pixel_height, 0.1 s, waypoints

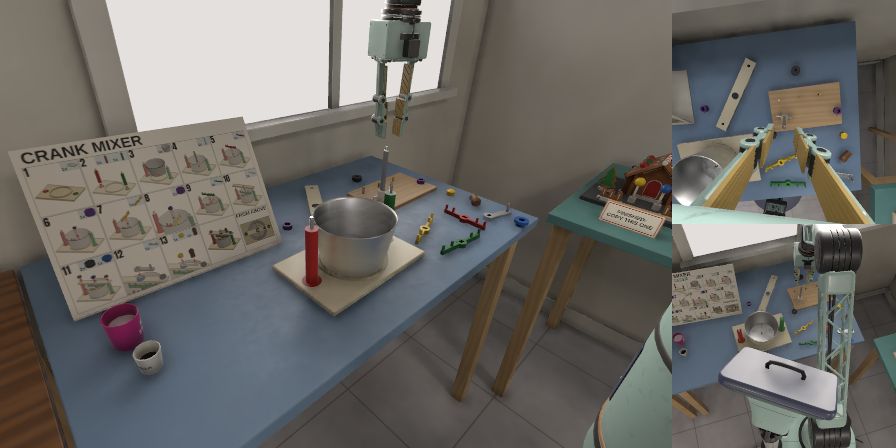R 146 265 950, 0 100 -1, 88 1 47, 40. Base. Camera 488, 2 51 86, 100 -3 0

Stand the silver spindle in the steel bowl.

R388128216502500499500 B500501500
